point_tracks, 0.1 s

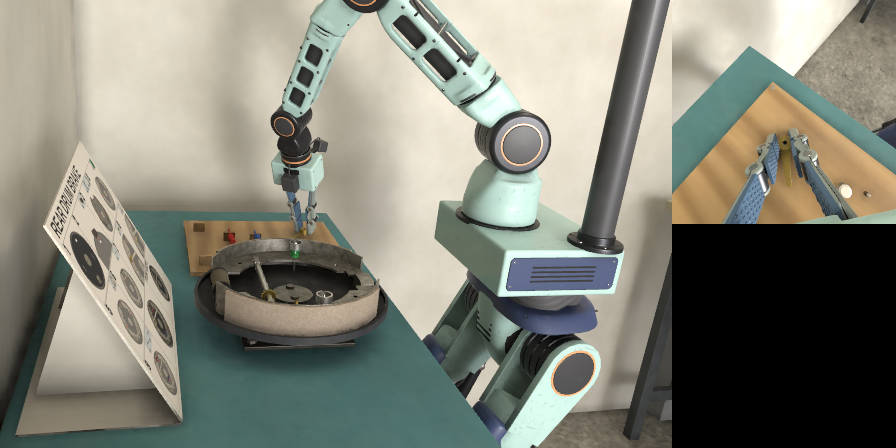R -72 -2 1531, 6 75 66, 93 20 -31, 18. Base. Camera 514, 9 -94 -32
0: (298.4, 180.3, 1.452)
1: (295.8, 220.3, 1.537)
2: (311.3, 223.8, 1.525)
base: (0.000, 0.000, 0.000)

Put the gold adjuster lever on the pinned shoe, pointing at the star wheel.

0: (297.6, 176.8, 1.442)
1: (298.4, 217.6, 1.526)
2: (309.1, 220.1, 1.517)
